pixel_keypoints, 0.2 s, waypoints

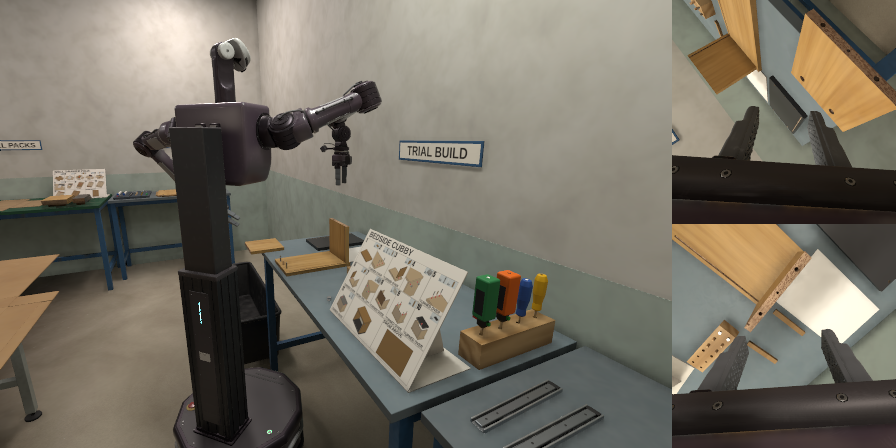R 23 -189 1534, 0 97 24, 35 -23 91, 70. L -502 -15 1736, 87 50 -3, -29 57 77, 46. Base. Camera 556, 0 -97 -24

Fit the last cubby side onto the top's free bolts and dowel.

R504395500501437500507434500 L380487498400507500401493502 B500500500
